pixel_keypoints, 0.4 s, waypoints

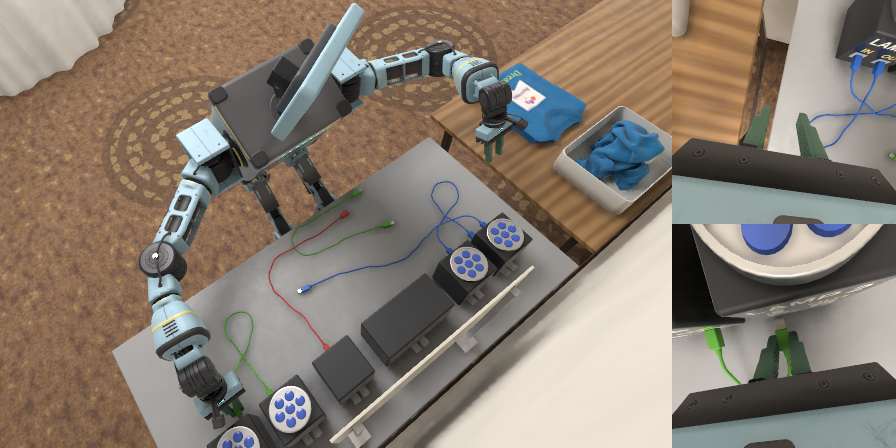R -266 492 1087, 24 68 69, -80 55 -26, 15. L 505 -222 1310, 25 68 69, -79 55 -26, 36. Base. Camera 1233, -4 -47 -88

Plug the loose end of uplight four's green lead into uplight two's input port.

R382753499404776497398783501 L656348500
